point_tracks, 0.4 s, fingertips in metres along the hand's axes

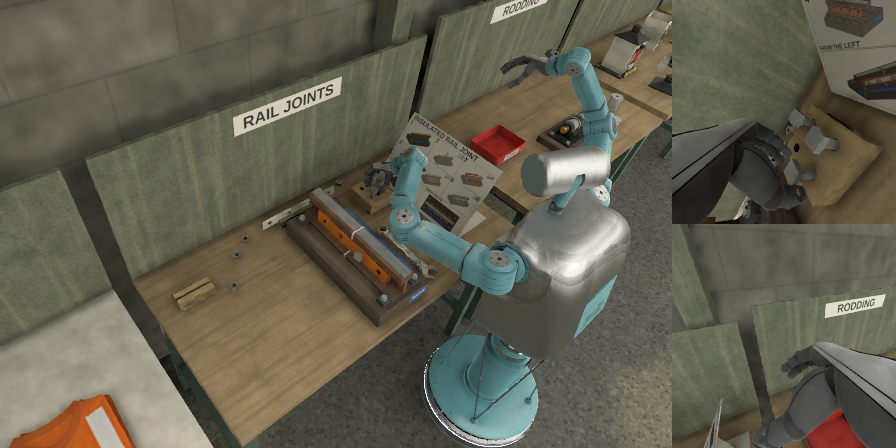R 594 -506 1676, -76 44 48, 0 -74 67, 83, tips 15 -2 124, 24 96 125, 6 96 125. L 142 -134 1802, -34 77 53, 62 61 -48, 42, tips 15 -18 125, 23 -76 126, 7 -76 125. Base. Camera 1329, 8 -67 -74
0: (541.1, 55.2, 1.619)
1: (511.1, 84.3, 1.642)
2: (504.0, 68.4, 1.711)
3 thumb: (0.015, -0.002, 0.124)
4 index: (0.024, 0.096, 0.125)
5 middle: (0.006, 0.096, 0.125)
10: (386.2, 159.5, 1.738)
11: (378.9, 191.7, 1.787)
12: (367.7, 182.0, 1.818)
13 thumb: (0.015, -0.018, 0.125)
14 index: (0.023, -0.076, 0.126)
15 middle: (0.007, -0.076, 0.125)
base: (0.000, 0.000, 0.000)

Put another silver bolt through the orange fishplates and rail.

0: (541.0, 55.2, 1.619)
1: (511.1, 84.4, 1.642)
2: (503.9, 68.3, 1.711)
10: (386.0, 160.4, 1.741)
11: (378.2, 192.0, 1.792)
12: (368.1, 183.3, 1.819)
13 thumb: (0.015, -0.024, 0.125)
14 index: (0.023, -0.070, 0.126)
15 middle: (0.007, -0.072, 0.125)
